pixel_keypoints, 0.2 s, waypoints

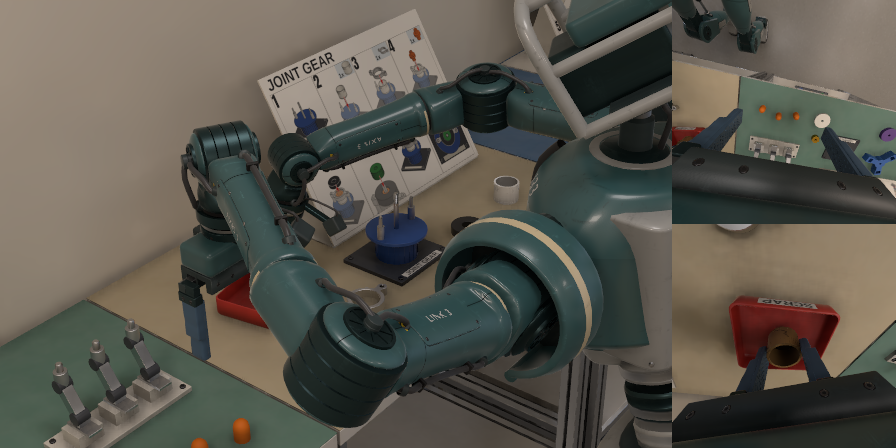R -105 80 1707, -21 82 52, -15 50 -85, 43. L -107 109 1248, 4 87 50, -65 40 -65, 110. Base. Camera 964, -4 -87 -50

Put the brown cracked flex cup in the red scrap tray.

R446491504435573501427601506
